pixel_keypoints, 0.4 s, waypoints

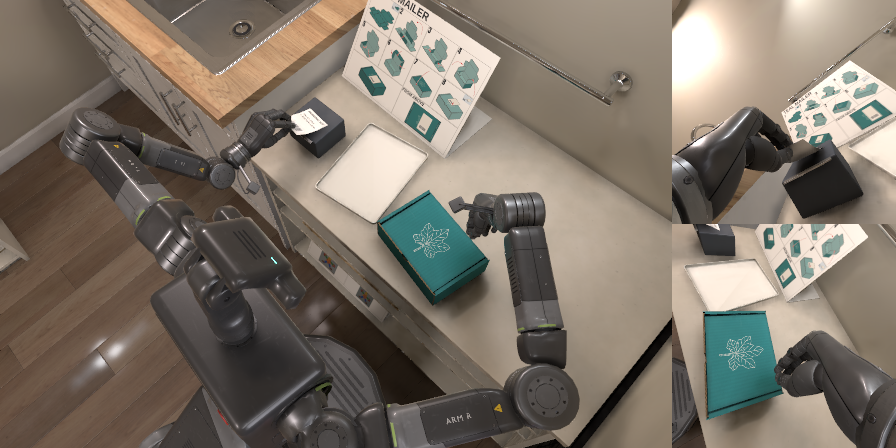R 295 17 1117, -10 62 78, 12 -77 62, 0, tips 15 41 123, 21 51 125, 4 50 125, -12 51 122, -28 53 109. L -122 -253 1344, 65 -31 70, -31 73 61, 0, tips 15 -42 124, 21 -52 126, 4 -55 125, -13 -50 121, -28 -50 109. Base. Camera 1979, -9 -45 -89

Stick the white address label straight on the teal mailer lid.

R654456500635516500635505500t500502499i500498499m500499500r500500500l500501500 L408343447444335451446325450t501493497i499507498m500503498r500501501l500500500 B500500500
